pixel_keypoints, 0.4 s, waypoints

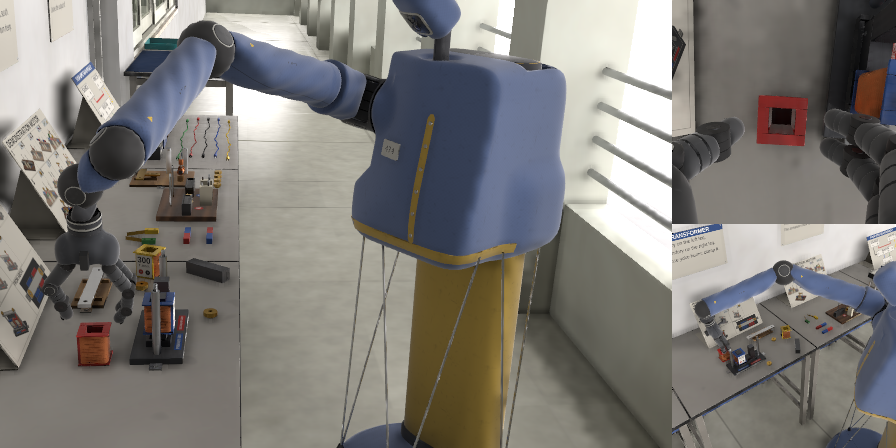R -454 160 1538, -7 85 52, 99 -1 15, 74, tips 0 -49 176, 15 47 178, -15 47 178. Base. Camera 780, 4 -94 -33

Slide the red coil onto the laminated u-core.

R252566508231645507285644508t500500500i500500500m500500500 B500500501
